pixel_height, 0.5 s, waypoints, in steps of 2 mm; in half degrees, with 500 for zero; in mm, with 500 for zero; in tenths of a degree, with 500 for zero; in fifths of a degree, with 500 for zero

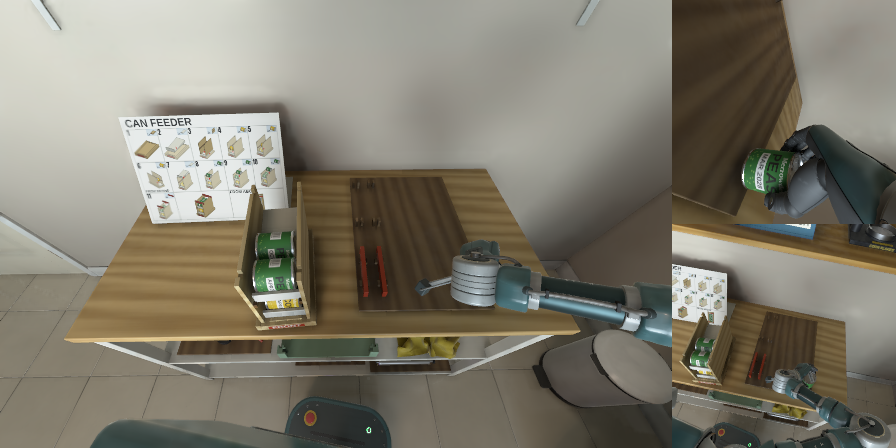R 355 554 287, 64 76 -5, 8 0 100, 57, tips 16 9 125, 20 81 125, 4 81 125, -13 77 122, -28 87 110. Base. Head 9 52. Camera 1449, 0 79 62, 100 0 0

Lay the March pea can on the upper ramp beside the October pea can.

R489250482492500520485t502540491i499477496m501487497r500495499l500500500 B500500500
